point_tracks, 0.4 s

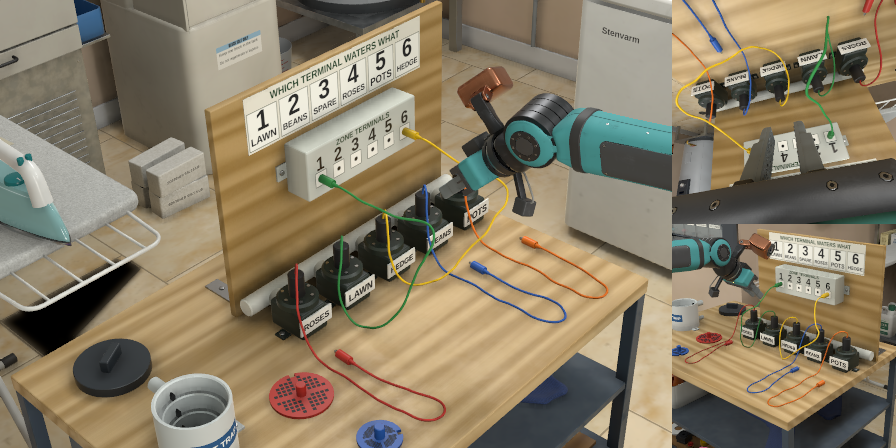R 187 -60 1675, -45 32 83, -73 41 -55, 24. Camera 1144, -5 -83 -55
0: (498.0, 157.0, 1.575)
1: (463.2, 179.7, 1.687)
2: (444.4, 190.7, 1.663)

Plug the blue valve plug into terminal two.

0: (545.7, 194.8, 1.626)
1: (510.4, 214.0, 1.739)
2: (492.1, 224.8, 1.716)
